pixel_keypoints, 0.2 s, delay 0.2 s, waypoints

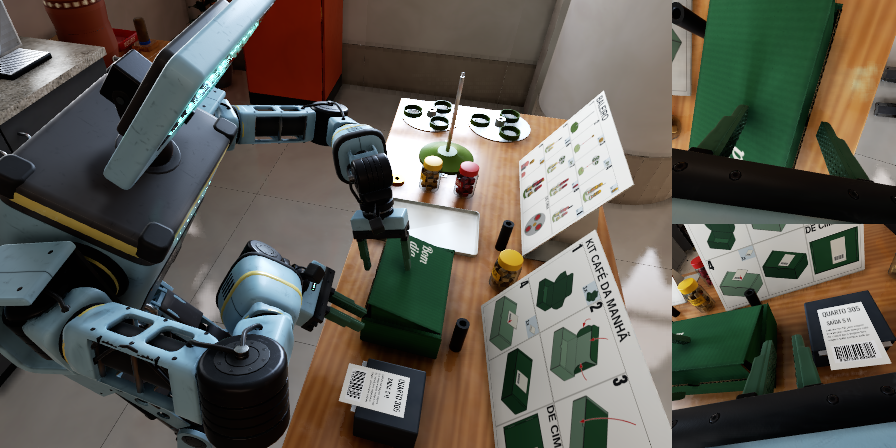R 39 172 850, 84 47 25, -19 70 -69, 20. L 110 86 1007, 19 89 41, -93 3 36, 78. Base. Camera 856, 1 -73 -68

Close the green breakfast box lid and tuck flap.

R464596501522625501519652501 L539493514527566513567566516 B500500500
